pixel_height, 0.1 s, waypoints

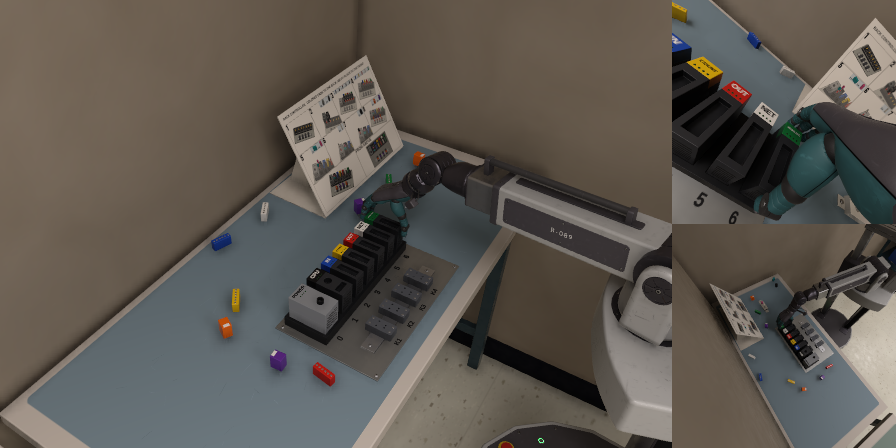R 136 1062 1243, -1 100 -3, -84 0 54, 93, tips 15 -7 122, 21 107 116, 4 104 123, -13 103 119, -28 100 100. Base. Camera 1142, 1 65 76, 100 -1 0

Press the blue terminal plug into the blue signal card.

R383223080499501501500t500492497i500506496m500509496r500510496l500508494 B500500500
